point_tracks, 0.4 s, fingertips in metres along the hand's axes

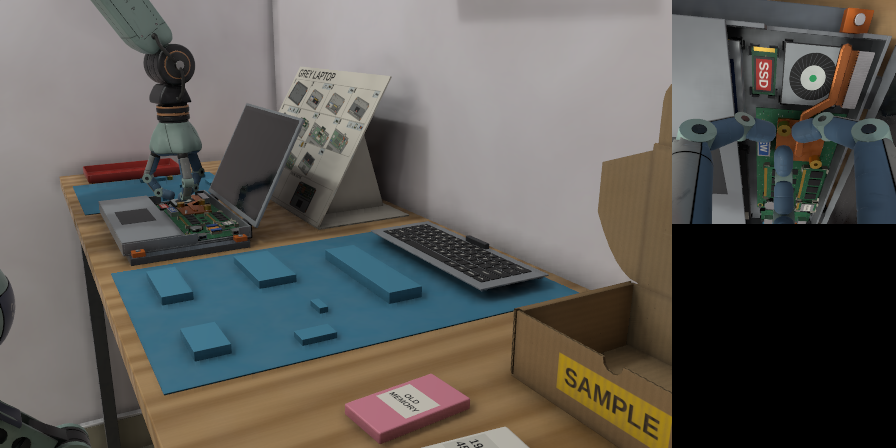R -298 -48 1270, 1 96 28, 100 -1 0, 18, tips 0 -17 132, 15 8 132, -15 8 132. Base. Camera 345, -2 -96 -28
0: (174.1, 135.6, 1.236)
1: (169.1, 198.2, 1.270)
2: (189.0, 198.0, 1.270)
3 thumb: (0.000, -0.017, 0.132)
4 index: (0.015, 0.008, 0.132)
5 middle: (-0.015, 0.008, 0.132)
base: (0.000, 0.000, 0.000)

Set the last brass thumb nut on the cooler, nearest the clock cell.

0: (173.7, 129.0, 1.241)
1: (166.5, 191.7, 1.274)
2: (190.9, 191.3, 1.275)
3 thumb: (0.000, -0.023, 0.132)
4 index: (0.021, 0.011, 0.132)
5 middle: (-0.020, 0.011, 0.132)
